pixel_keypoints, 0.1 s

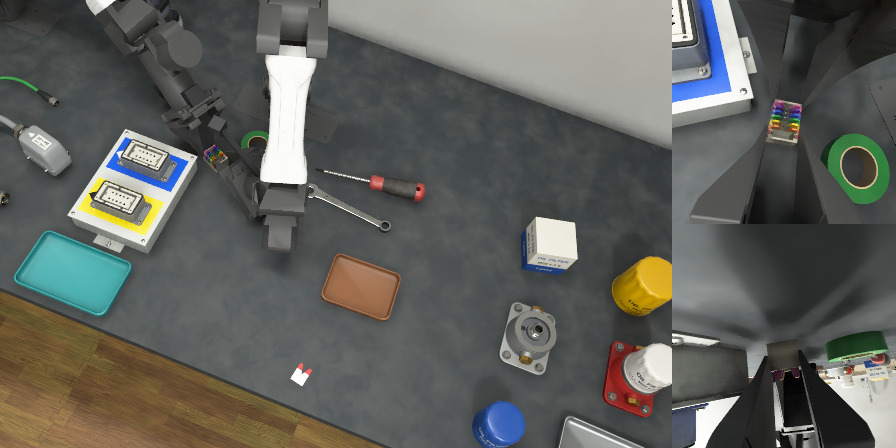R -235 -140 1147, 46 79 40, 69 -60 40, 26. L -200 -114 1123, -57 -16 81, 71 -60 38, 29. Camera 998, 11 -46 -88

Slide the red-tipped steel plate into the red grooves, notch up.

R333296500362392502378375498 L421410490399389491378412490
